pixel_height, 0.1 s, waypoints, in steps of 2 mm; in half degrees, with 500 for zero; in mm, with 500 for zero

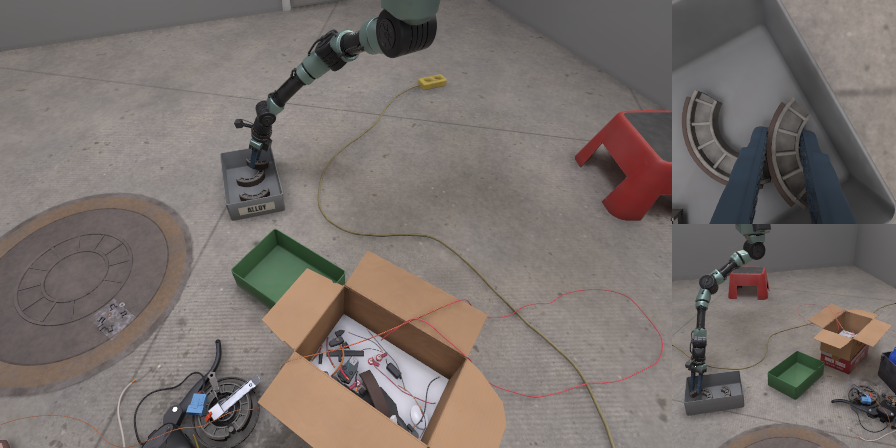R -305 915 1047, -32 94 11, 33 0 94, 27. Camera 967, 0 77 63, 100 0 0

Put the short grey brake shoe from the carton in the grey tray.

R255165015500500500490
